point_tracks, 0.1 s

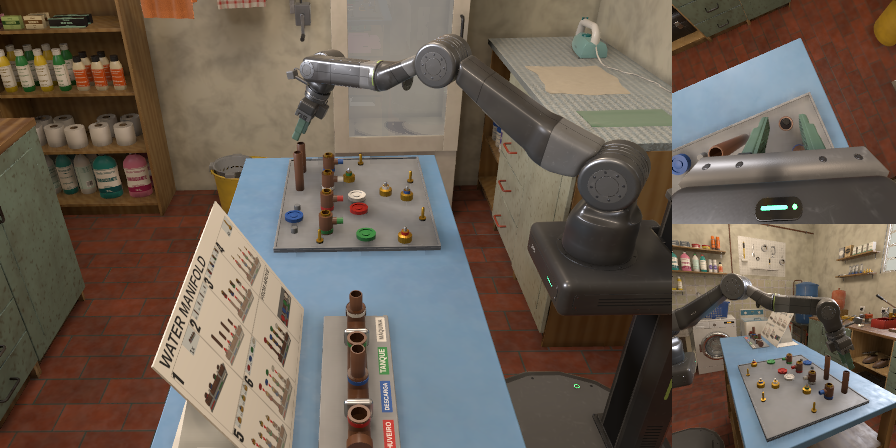R -104 -264 1692, -38 71 60, 32 -50 80, 42. Base. Camera 791, -3 -85 -52
0: (314.0, 96.7, 1.620)
1: (294.9, 135.5, 1.667)
2: (302.9, 127.4, 1.717)
base: (0.000, 0.000, 0.000)

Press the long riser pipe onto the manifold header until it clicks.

0: (314.7, 103.5, 1.632)
1: (295.6, 141.8, 1.679)
2: (303.6, 133.6, 1.729)
